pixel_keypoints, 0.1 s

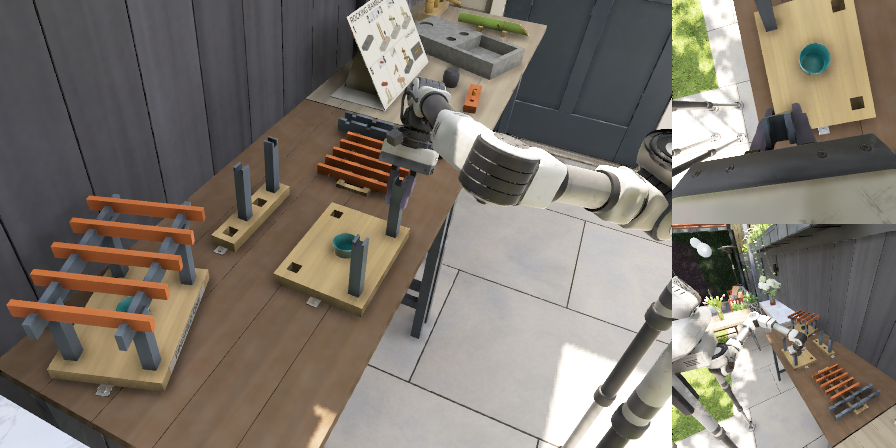R 128 -50 1146, -24 94 26, -90 -32 31, 23. Camera 828, 4 -76 -65

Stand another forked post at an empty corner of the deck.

R575386503566470505550463502
